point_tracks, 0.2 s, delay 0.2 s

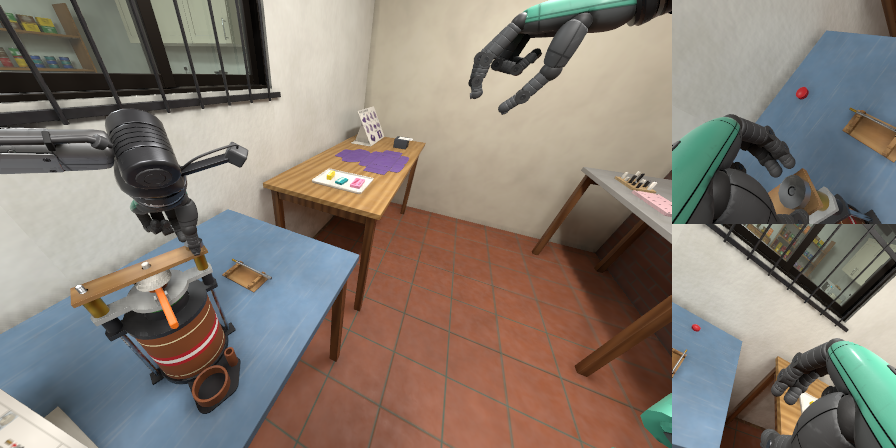R 234 -191 334, -32 65 69, -74 -63 25, 30, tips 15 24 124, 24 69 126, 6 69 125, -10 40 66, -22 39 59. L -271 31 418, -5 83 56, 67 44 -60, 38, tips 15 -20 124, 24 -73 125, 6 -74 125, -10 -40 66, -21 -39 60. Base. Head -19 27. Camera 569, 4 -83 -56
0: (578.2, -16.8, 0.251)
1: (507.9, 103.3, 0.328)
2: (477.0, 86.9, 0.340)
3: (0.015, 0.024, 0.124)
4: (0.024, 0.069, 0.126)
5: (0.006, 0.069, 0.125)
6: (-0.010, 0.040, 0.066)
7: (-0.022, 0.039, 0.059)
10: (165.6, 179.7, 0.351)
11: (194.4, 247.8, 0.401)
12: (185.6, 232.5, 0.436)
13: (0.015, -0.020, 0.124)
14: (0.024, -0.073, 0.125)
15: (0.006, -0.074, 0.125)
16: (-0.010, -0.040, 0.066)
17: (-0.021, -0.039, 0.060)
base: (0.000, 0.000, 0.000)
head: (-0.327, 0.474)

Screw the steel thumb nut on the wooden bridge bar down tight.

0: (578.3, -16.9, 0.251)
1: (508.0, 103.3, 0.327)
2: (477.1, 86.8, 0.340)
4: (0.023, 0.070, 0.126)
6: (-0.010, 0.040, 0.065)
7: (-0.021, 0.039, 0.059)
10: (167.6, 180.0, 0.352)
11: (196.0, 247.9, 0.402)
12: (187.1, 232.6, 0.436)
17: (-0.022, -0.039, 0.059)
